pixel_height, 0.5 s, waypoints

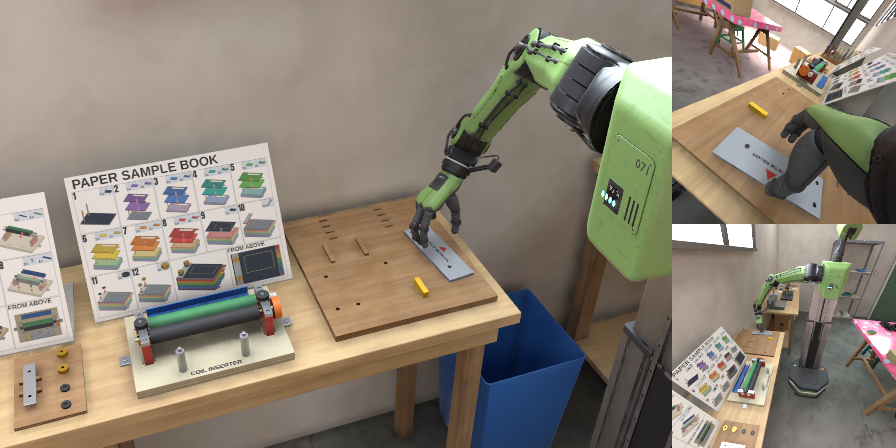R 216 982 1327, 8 99 -13, -87 1 -50, 71, tips 15 4 124, 23 90 126, 7 90 125, -10 40 66. Base. Camera 1052, -1 58 81, 100 1 0

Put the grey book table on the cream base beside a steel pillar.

R437248029515509509499t500500500i500500500m500500500r500500500 B500500500
